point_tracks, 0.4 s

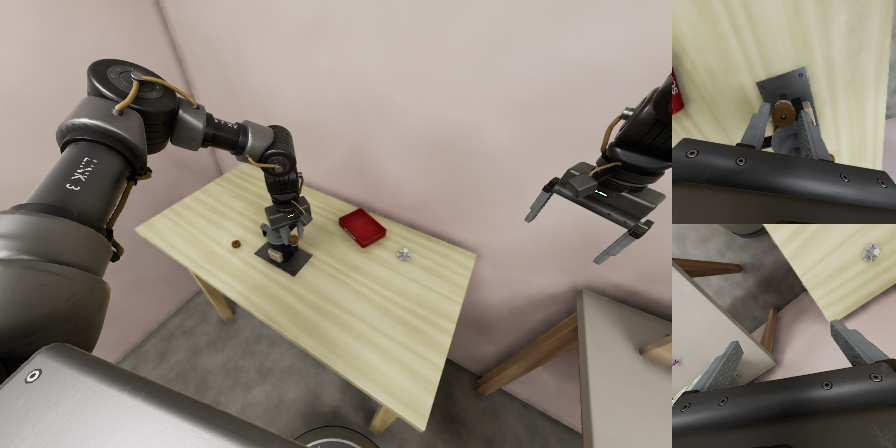R 422 20 468, 0 71 71, -54 -60 60, 110. L -125 38 741, 1 71 71, -89 33 -32, 35. Base. Camera 675, 0 -71 -71
0: (614.3, 179.8, 0.384)
1: (605.0, 257.6, 0.430)
2: (528.8, 213.4, 0.507)
10: (286.2, 204.9, 0.657)
11: (283.0, 239.4, 0.733)
12: (300.8, 233.0, 0.750)
base: (0.000, 0.000, 0.000)

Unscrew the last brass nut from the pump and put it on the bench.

0: (614.6, 179.9, 0.384)
1: (605.2, 257.6, 0.430)
2: (529.0, 213.4, 0.507)
10: (286.6, 205.0, 0.657)
11: (289.4, 240.6, 0.729)
12: (294.7, 231.9, 0.753)
